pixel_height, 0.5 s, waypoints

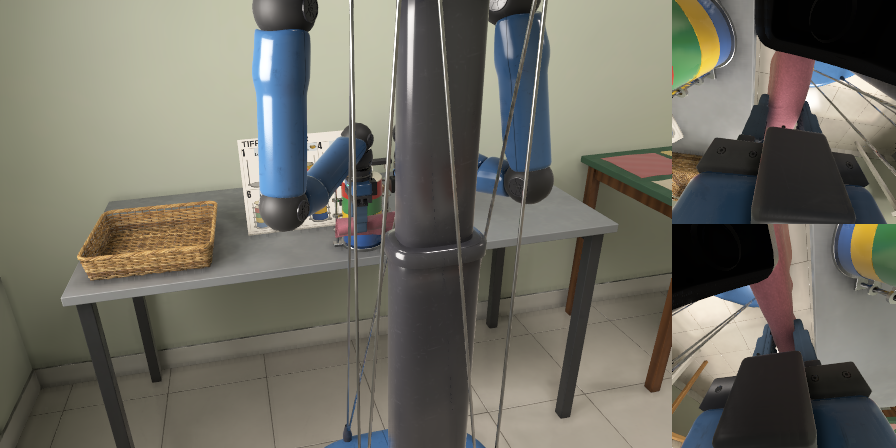R 161 573 1276, 0 100 0, -19 0 98, 28. L 35 573 1250, 0 100 0, 20 0 -98, 42. Base. Camera 715, -2 42 91, 100 4 0

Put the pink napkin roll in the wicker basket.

R406216142500500500498 L358222142500500500498 B500513500
